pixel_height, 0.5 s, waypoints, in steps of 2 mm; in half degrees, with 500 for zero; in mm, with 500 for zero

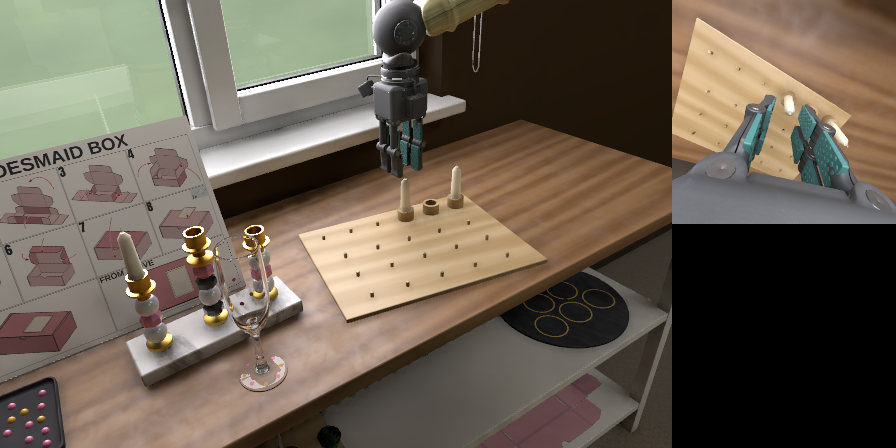R 88 393 871, 0 100 0, 83 0 56, 33. Camera 1286, -4 51 86, 100 8 0

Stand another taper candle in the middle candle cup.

R404162443500500499500
